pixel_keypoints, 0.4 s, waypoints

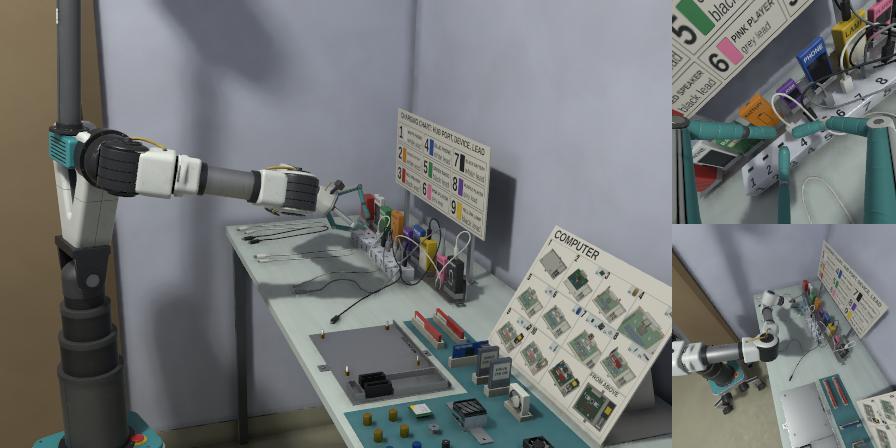R 106 7 2276, 82 45 35, -40 89 -21, 24, tips 0 -18 168, 16 9 168, -16 9 168. Base. Camera 796, 1 -95 -31

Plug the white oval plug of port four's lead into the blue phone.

R495455470528487473521502472t500499500i500501500m500500500 B500500500
